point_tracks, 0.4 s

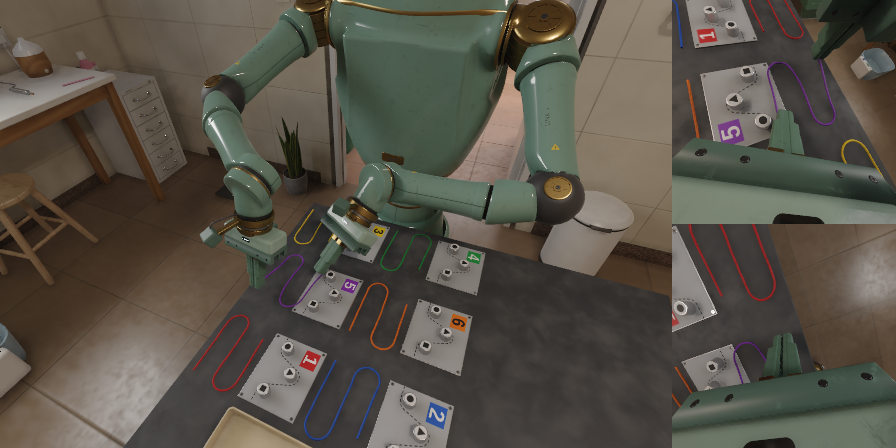R -153 110 694, -7 86 50, -85 -32 42, 1. L -29 88 728, -57 81 16, -58 -53 62, 0. Camera 1374, -4 -74 -67
0: (254.0, 226.3, 0.635)
1: (260.5, 281.4, 0.690)
2: (252.3, 277.2, 0.699)
10: (354.6, 218.4, 0.708)
11: (318.1, 262.9, 0.734)
12: (323.5, 268.9, 0.722)

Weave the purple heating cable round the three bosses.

0: (250.8, 192.6, 0.577)
1: (257.5, 260.6, 0.615)
2: (247.6, 258.1, 0.622)
10: (354.4, 219.0, 0.709)
11: (318.0, 263.5, 0.735)
12: (323.4, 269.5, 0.723)
